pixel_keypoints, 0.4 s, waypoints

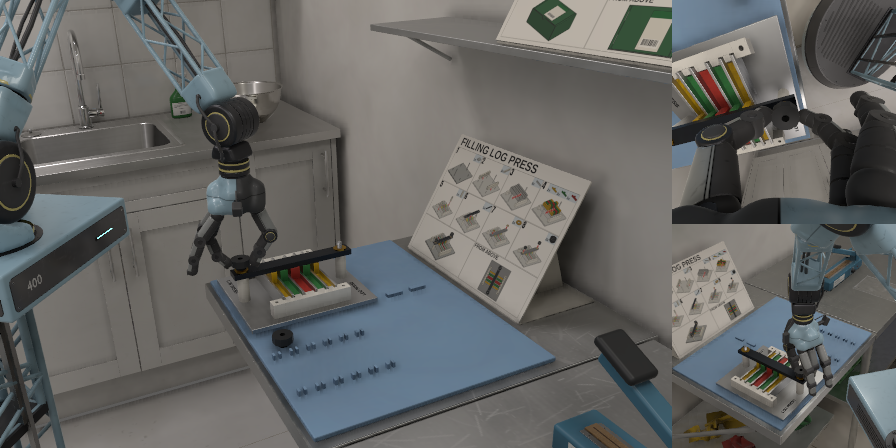R -191 67 1381, 2 93 38, -99 5 -9, 32, tips 0 -27 175, 30 95 176, 0 29 178, -30 94 176. Camera 1489, -4 -93 -37

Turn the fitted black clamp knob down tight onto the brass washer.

R401464500420545503391550496t500499500i500499500m500501500r500500500
